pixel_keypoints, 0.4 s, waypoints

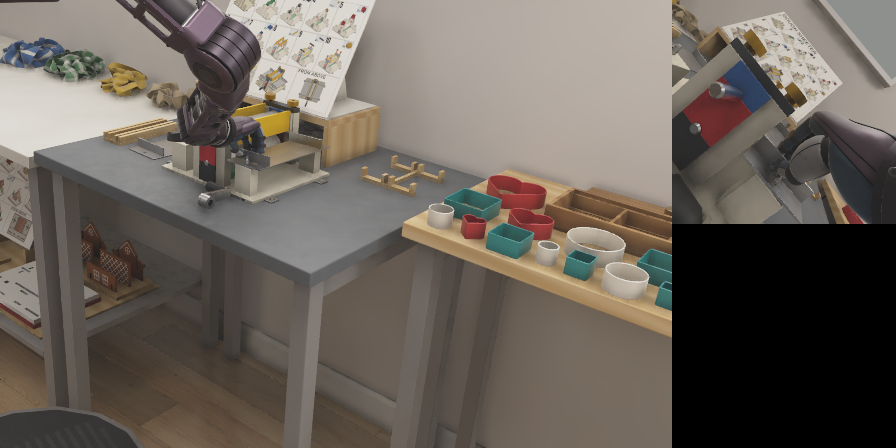R -177 -143 1541, 27 62 73, 35 -77 53, 1, tips 13 32 104, 17 47 107, 3 44 105, -11 43 102, -22 40 92. Base. Camera 1415, 8 -91 -40

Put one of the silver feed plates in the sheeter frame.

R390328500409401498415383502t500492500i500510499m500508500r500510500l499514501 B500500500
